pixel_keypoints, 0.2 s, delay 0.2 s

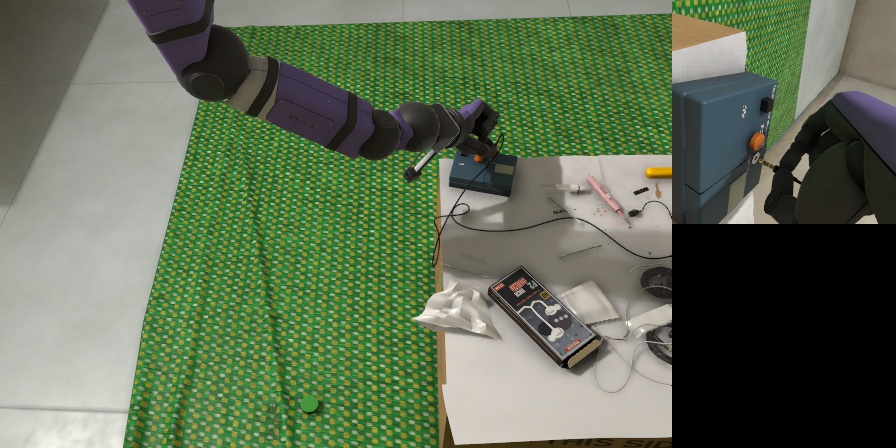R 288 -133 1152, 86 38 33, 0 -64 76, 0, tips 18 40 104, 20 53 103, 7 32 70, -8 28 64, -17 31 57. Base. Camera 1224, -9 -60 -79

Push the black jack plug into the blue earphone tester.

R605346501t500508495i502492494m500500500r500500499l501500501 B500500500
